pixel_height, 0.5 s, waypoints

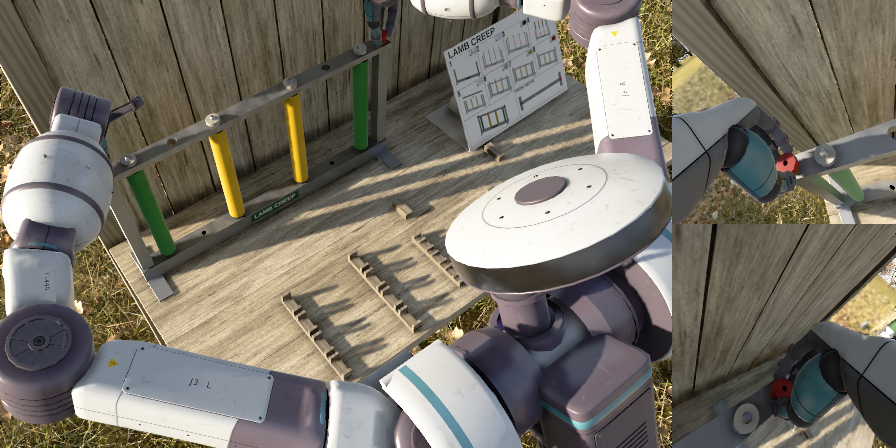R 76 926 1274, 0 100 0, 38 1 92, 24, tips 20 32 153, 35 76 155, 9 76 154. L -515 921 855, -1 100 -1, 73 0 -69, 24, tips 21 -35 153, 34 -81 154, 9 -78 154. Base. Camera 1326, -3 80 60, 100 4 0

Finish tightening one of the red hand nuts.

R380032400500533499484t507538486i496481493m499485493 L096166404500501499485t498465486i497518494m500512496 B500500500
